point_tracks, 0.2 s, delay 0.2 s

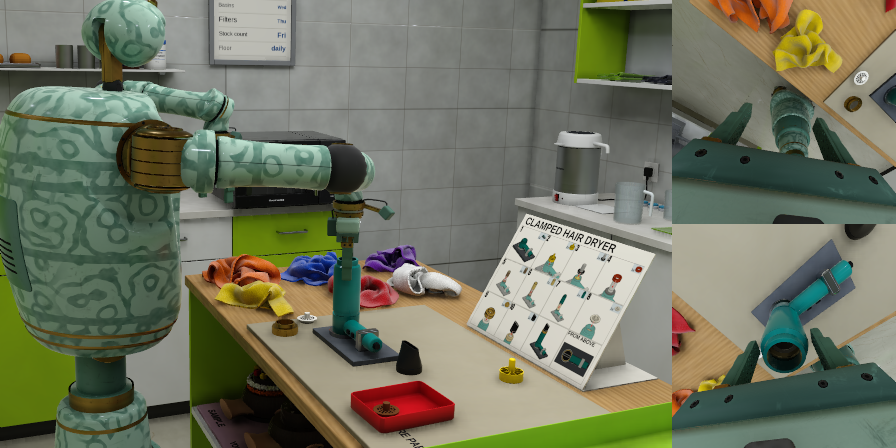R 25 100 1852, -2 98 20, -5 20 -98, 72. L -290 -70 2053, -3 98 20, 74 16 -65, 86. Base. Camera 647, 3 -98 -21
0: (347.8, 214.7, 1.827)
1: (347.1, 263.5, 1.897)
2: (345.7, 274.3, 1.807)
10: (214.5, 144.5, 2.029)
11: (229.1, 197.1, 2.019)
12: (200.5, 191.2, 2.088)
base: (0.000, 0.000, 0.000)

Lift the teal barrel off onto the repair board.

0: (347.6, 214.9, 1.828)
1: (362.7, 266.2, 1.879)
2: (329.8, 272.2, 1.824)
10: (214.5, 144.5, 2.029)
11: (229.1, 197.1, 2.019)
12: (200.4, 191.2, 2.088)
